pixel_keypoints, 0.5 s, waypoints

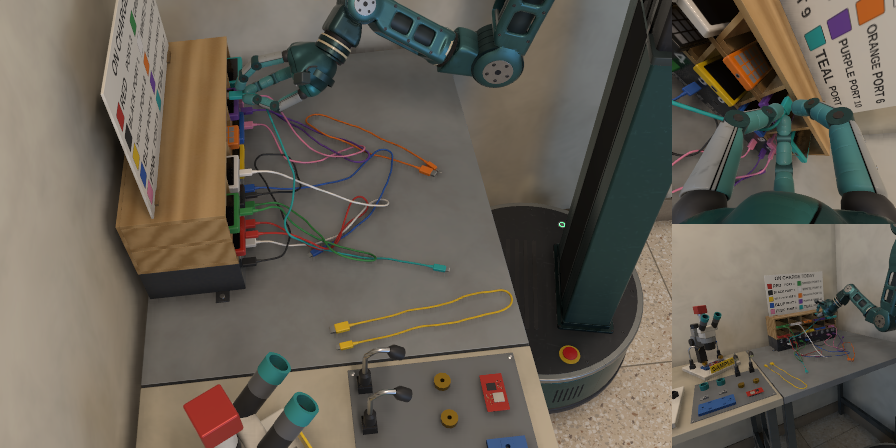R -152 -231 1299, -91 31 27, -28 -95 17, 10, tips 0 -10 153, 17 10 153, -9 5 153. Base. Camera 1058, -6 -62 -78

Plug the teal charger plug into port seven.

R474262498414308499412293498t500507497i500500500m508495495 B500500500
